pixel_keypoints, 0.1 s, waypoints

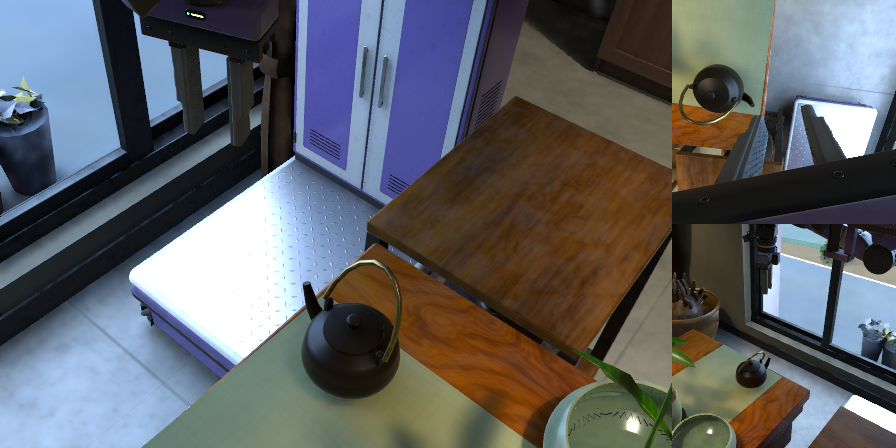R -116 -98 711, -6 70 71, -94 -27 19, 38. Camera 775, 6 -70 -71

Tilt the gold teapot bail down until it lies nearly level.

R432235517461397521404387509
